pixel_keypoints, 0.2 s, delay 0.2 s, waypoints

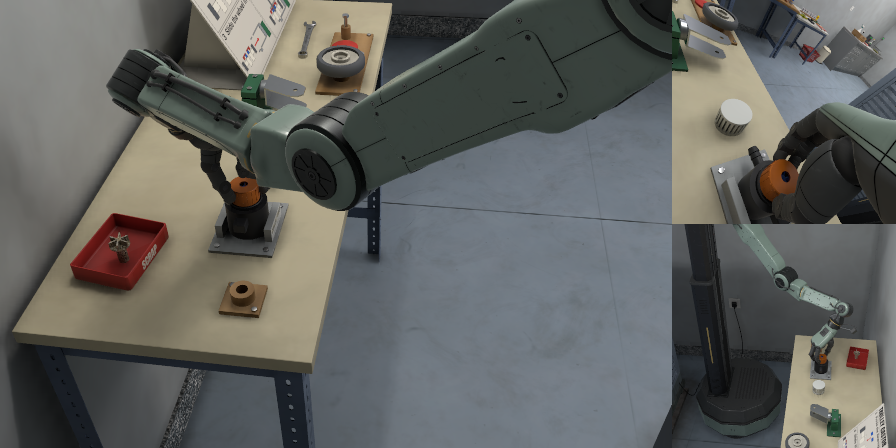R -145 -61 1180, 3 75 66, 88 -33 33, 35, tips 9 29 147, 31 82 149, 8 84 150, -13 52 67. Camera 1657, -3 -75 -66

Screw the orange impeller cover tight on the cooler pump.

R398343499394447500420433497t500500500i499500500m499500500r500500500
